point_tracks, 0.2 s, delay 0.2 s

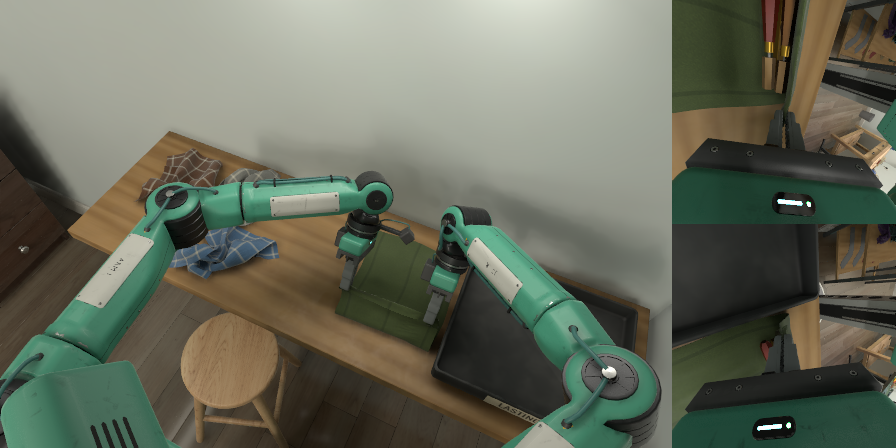R 192 187 937, -24 89 39, -36 29 -88, 2. L 23 124 982, -23 89 39, -37 29 -88, 6. Base. Camera 927, 0 -60 -80
0: (449.1, 264.7, 0.890)
1: (430.4, 312.5, 0.947)
2: (428.5, 317.7, 0.928)
10: (360.2, 231.5, 0.935)
11: (343.8, 283.7, 0.971)
12: (348.0, 278.9, 0.993)
base: (0.000, 0.000, 0.000)

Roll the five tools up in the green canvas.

0: (450.0, 262.8, 0.900)
1: (431.1, 311.5, 0.952)
2: (429.3, 316.2, 0.933)
10: (361.7, 229.7, 0.946)
11: (345.0, 281.9, 0.978)
12: (348.8, 277.9, 0.999)
